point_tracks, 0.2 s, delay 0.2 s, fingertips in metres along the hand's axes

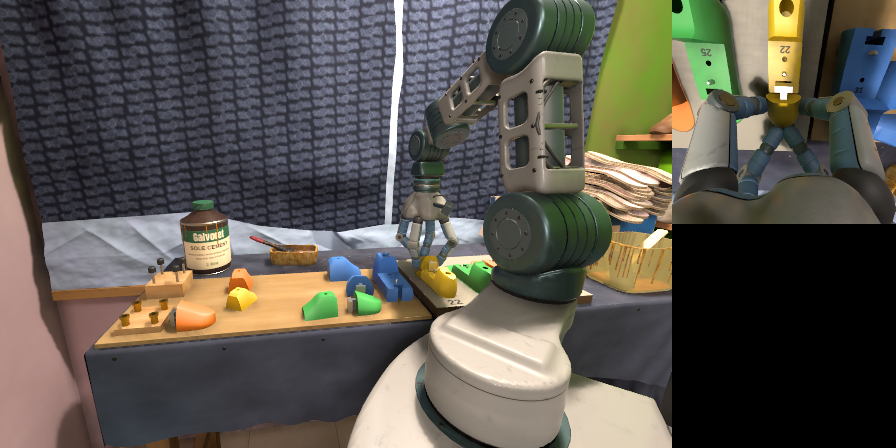R 209 79 746, 0 98 21, -83 -12 54, 31, tips 0 -39 157, 36 0 157, 0 11 149, -14 0 150. Base. Camera 324, 1 -97 -25
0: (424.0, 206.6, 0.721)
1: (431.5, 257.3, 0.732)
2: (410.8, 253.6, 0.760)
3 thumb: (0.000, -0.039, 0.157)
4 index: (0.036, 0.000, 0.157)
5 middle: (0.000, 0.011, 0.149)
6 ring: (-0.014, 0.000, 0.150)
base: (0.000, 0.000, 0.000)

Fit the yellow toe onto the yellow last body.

0: (425.1, 209.1, 0.716)
1: (428.8, 259.2, 0.735)
2: (414.1, 256.2, 0.754)
3 thumb: (0.000, -0.021, 0.151)
4 index: (0.009, -0.005, 0.146)
5 middle: (0.003, 0.007, 0.146)
6 ring: (-0.008, -0.005, 0.147)
